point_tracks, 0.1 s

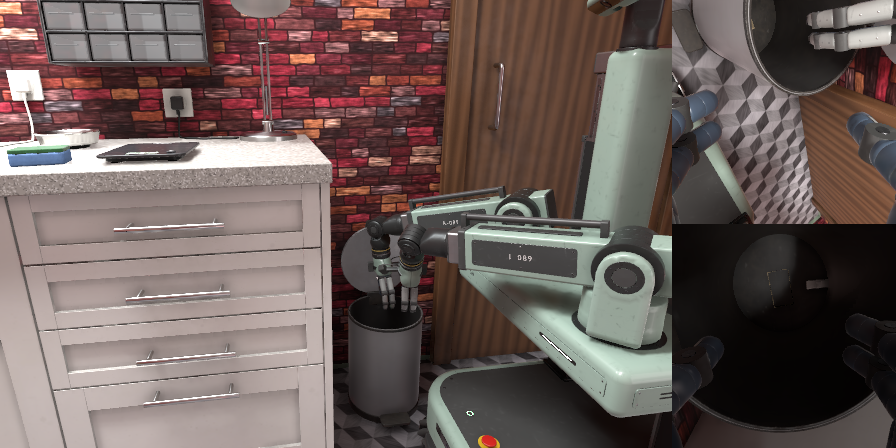R 162 243 1413, 11 95 28, 11 26 -96, 81, tips 0 -50 146, 12 48 147, -12 49 147. L 204 191 1217, 8 63 77, 9 -78 62, 86, tips 0 52 146, 12 -51 146, -12 -51 147. Camera 1039, -1 -96 -29
0: (381.2, 263.0, 1.380)
1: (381.0, 290.5, 1.462)
2: (387.7, 303.8, 1.364)
3: (0.000, -0.050, 0.146)
4: (0.012, 0.048, 0.147)
5: (-0.012, 0.049, 0.147)
10: (409.5, 267.3, 1.124)
11: (406.8, 274.8, 1.250)
12: (407.3, 307.5, 1.184)
13: (0.000, 0.052, 0.146)
14: (0.012, -0.051, 0.146)
15: (-0.012, -0.051, 0.147)

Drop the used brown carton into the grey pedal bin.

0: (380.7, 259.9, 1.374)
1: (380.9, 287.6, 1.457)
2: (387.9, 300.8, 1.359)
4: (0.012, 0.049, 0.147)
5: (-0.012, 0.050, 0.147)
10: (409.5, 267.3, 1.124)
11: (406.8, 274.8, 1.250)
12: (407.3, 307.4, 1.184)
13: (0.000, 0.053, 0.146)
